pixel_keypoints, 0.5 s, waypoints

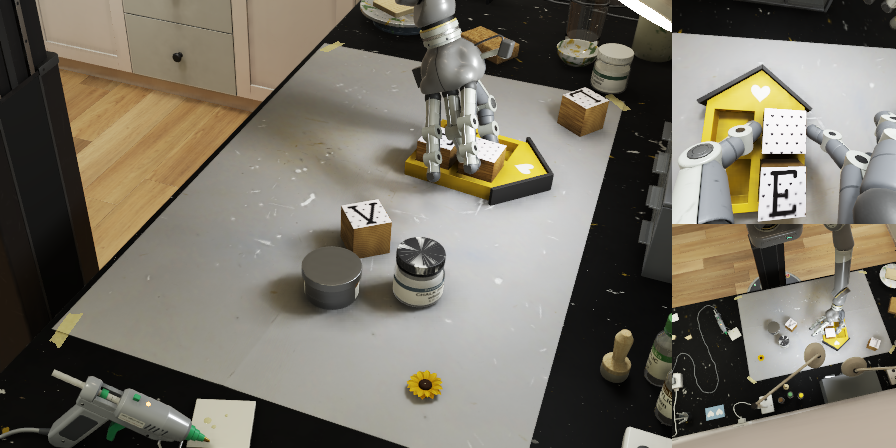R 228 -120 1342, 36 90 23, -48 40 -78, 60, tips 0 -43 176, 30 117 163, 0 41 178, -30 119 161. Base. Camera 782, 2 -79 -61

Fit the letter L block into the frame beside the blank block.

R619268494653362497634389492t500495500i500507494m500505500r500506495 B500500500
